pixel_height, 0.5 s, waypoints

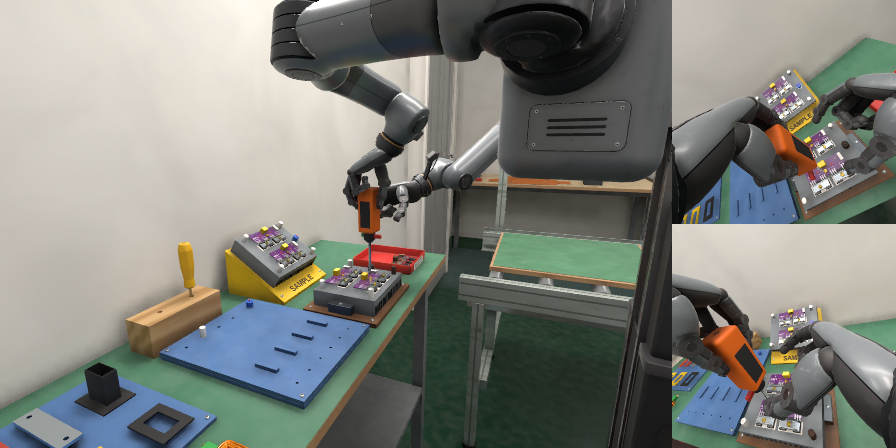R 111 218 973, -44 56 -70, -85 0 53, 47, tips 17 4 123, 27 89 124, 6 44 75, -13 40 66. L 75 174 915, 3 100 0, 89 -3 -45, 35, tips 15 -20 123, 26 -71 124, 6 -73 124, -14 -43 57. Base. Camera 414, -1 24 97, 100 2 0

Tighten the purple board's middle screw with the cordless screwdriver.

R380214196500500500499t500500500i500500500m500500500r500500500 L368209222500500500485t509449475i498528489m500527487r500500500
